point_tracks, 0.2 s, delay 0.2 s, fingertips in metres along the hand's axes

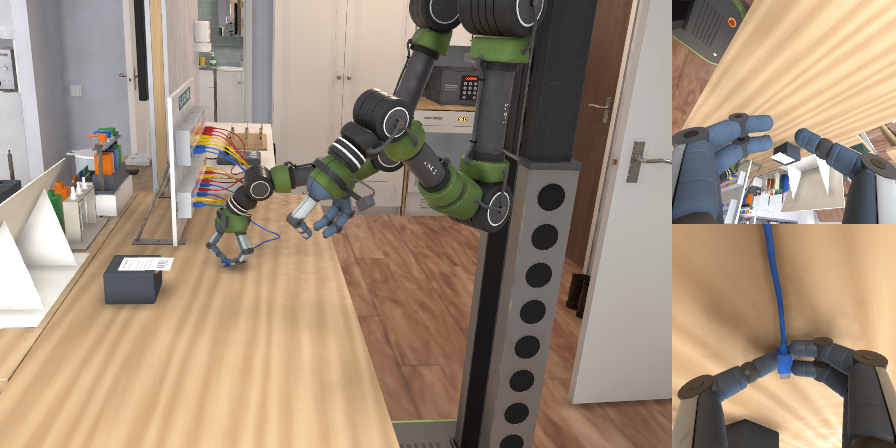R -285 108 1626, -9 99 9, 94 11 -32, 9, tips 0 -13 128, 12 13 130, -12 13 130. L -39 20 1051, -29 81 52, -69 20 -70, 21, tips 0 19 129, 12 -19 130, -12 -18 131. Base. Camera 1429, 5 -95 -31
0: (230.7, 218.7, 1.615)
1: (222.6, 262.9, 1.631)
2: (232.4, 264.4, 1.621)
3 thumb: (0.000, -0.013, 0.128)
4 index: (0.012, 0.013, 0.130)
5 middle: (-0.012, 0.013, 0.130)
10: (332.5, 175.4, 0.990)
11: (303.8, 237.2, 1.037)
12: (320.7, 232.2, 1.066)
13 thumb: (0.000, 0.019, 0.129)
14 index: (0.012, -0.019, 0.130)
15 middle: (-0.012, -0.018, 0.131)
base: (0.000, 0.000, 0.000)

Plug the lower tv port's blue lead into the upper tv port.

0: (230.9, 208.7, 1.606)
1: (224.3, 253.5, 1.620)
2: (231.0, 254.5, 1.614)
3 thumb: (0.000, -0.008, 0.125)
4 index: (0.012, 0.009, 0.128)
5 middle: (-0.012, 0.008, 0.127)
10: (332.7, 175.4, 0.989)
11: (303.9, 237.2, 1.037)
12: (321.0, 232.2, 1.066)
15 middle: (-0.012, -0.018, 0.130)
